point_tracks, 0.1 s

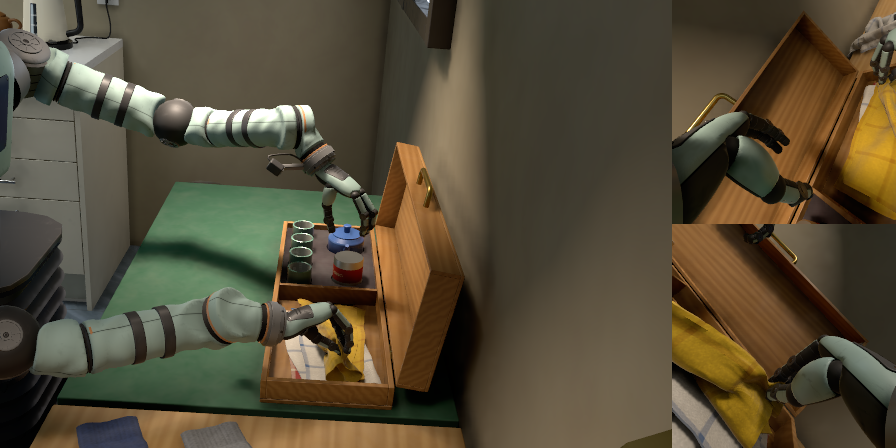R 10 188 1161, 58 68 45, 76 -65 -1, 0, tips 13 31 106, 19 41 105, 3 40 106. L 21 8 1316, 8 94 32, -89 -8 45, 50, tips 13 -8 104, 18 -71 105, 3 -71 105. Base. Camera 1483, 8 -91 -40
0: (294.5, 294.8, 1.107)
1: (336.5, 348.1, 1.161)
2: (346.3, 339.7, 1.160)
3: (0.013, 0.031, 0.106)
4: (0.019, 0.041, 0.105)
5: (0.003, 0.040, 0.106)
10: (341.2, 161.3, 1.278)
11: (329.1, 225.8, 1.332)
12: (364.6, 228.9, 1.301)
13: (0.013, -0.008, 0.104)
14: (0.018, -0.071, 0.105)
15: (0.003, -0.071, 0.105)
base: (0.000, 0.000, 0.000)

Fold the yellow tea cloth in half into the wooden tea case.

0: (293.5, 297.4, 1.106)
1: (332.3, 352.6, 1.160)
2: (342.6, 344.9, 1.160)
3: (0.014, 0.050, 0.099)
4: (0.016, 0.030, 0.100)
5: (0.004, 0.034, 0.103)
10: (341.3, 161.3, 1.278)
11: (329.1, 225.9, 1.332)
12: (364.8, 229.0, 1.301)
13: (0.013, -0.008, 0.105)
